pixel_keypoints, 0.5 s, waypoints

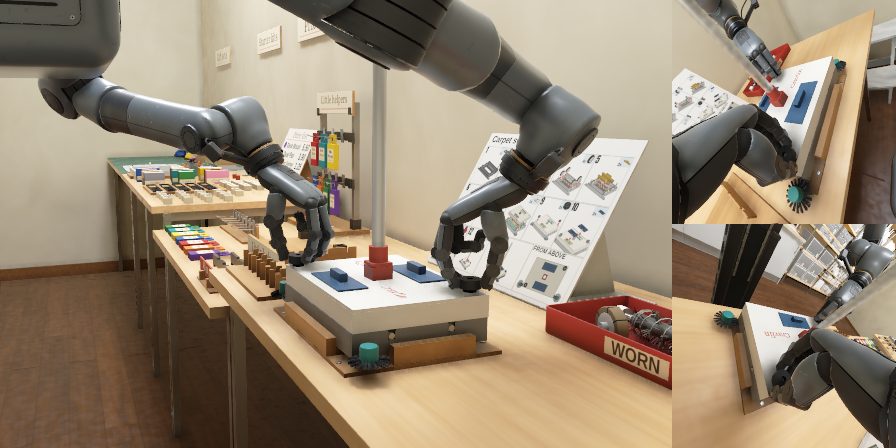R 174 68 890, 1 99 16, -92 -5 38, 23, tips 17 26 124, 25 66 125, 6 66 125, -13 40 67. L -60 43 1043, -1 99 16, -94 -6 34, 24, tips 17 -27 124, 25 -67 125, 6 -68 126, -13 -40 67. Base. Camera 1130, 0 -99 -16

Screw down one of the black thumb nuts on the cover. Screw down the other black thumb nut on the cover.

R634441501642579504622576496t501513496i500493498m500493497r500500497 L459424500452540497468542503t501490498i499508498m500508497r500500497 B500500499
